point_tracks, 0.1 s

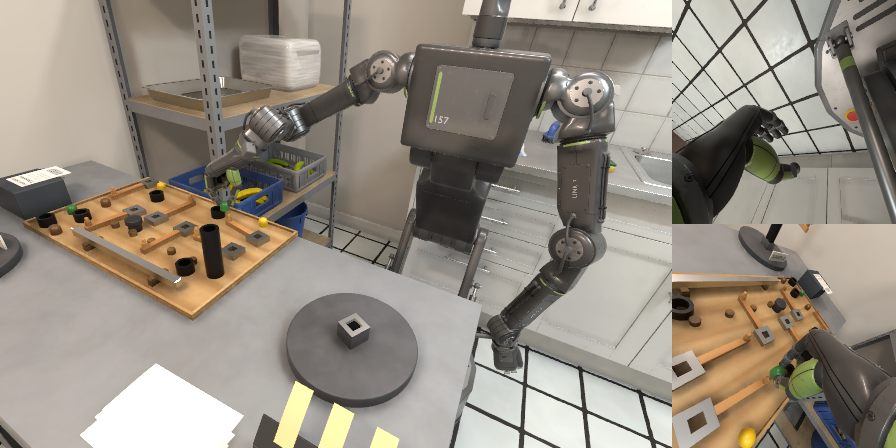R -275 -56 842, -10 85 52, -99 -10 -3, 5, tips 15 33 124, 16 60 125, 6 45 63, -10 42 56, -22 42 51. L 523 402 1089, 41 7 91, -7 -99 11, 50, tips 15 -14 125, 21 -79 126, 4 -80 125, -12 -80 122, -28 -82 109. Base. Camera 1327, 7 -86 -51
0: (219.7, 153.6, 0.780)
1: (228.5, 200.7, 0.842)
2: (218.4, 199.7, 0.842)
3: (0.015, 0.033, 0.124)
4: (0.016, 0.060, 0.125)
5: (0.006, 0.045, 0.063)
6: (-0.010, 0.042, 0.056)
7: (-0.022, 0.042, 0.051)
10: (500.3, 360.3, 0.980)
11: (497.9, 337.9, 1.093)
12: (500.7, 360.5, 1.085)
13: (0.015, -0.014, 0.125)
14: (0.021, -0.079, 0.126)
15: (0.004, -0.080, 0.125)
16: (-0.012, -0.080, 0.122)
17: (-0.028, -0.082, 0.109)
base: (0.000, 0.000, 0.000)

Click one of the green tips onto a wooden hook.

0: (222.5, 156.0, 0.780)
1: (230.1, 202.8, 0.842)
2: (221.9, 202.0, 0.842)
3: (0.020, 0.068, 0.107)
4: (0.023, 0.027, 0.107)
6: (-0.010, 0.042, 0.057)
10: (500.3, 360.4, 0.980)
11: (497.9, 338.0, 1.093)
12: (500.7, 360.5, 1.085)
13: (0.015, -0.014, 0.124)
15: (0.004, -0.079, 0.125)
16: (-0.012, -0.079, 0.122)
